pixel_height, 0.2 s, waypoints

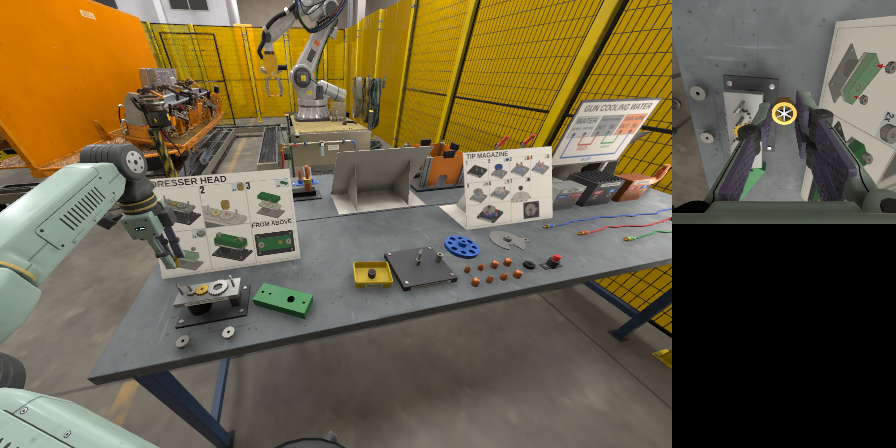R -416 393 415, 0 100 1, -28 -1 96, 23. Base. Camera 534, 0 57 82, 100 0 0

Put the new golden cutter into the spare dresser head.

R186258152500504500494 B500500500
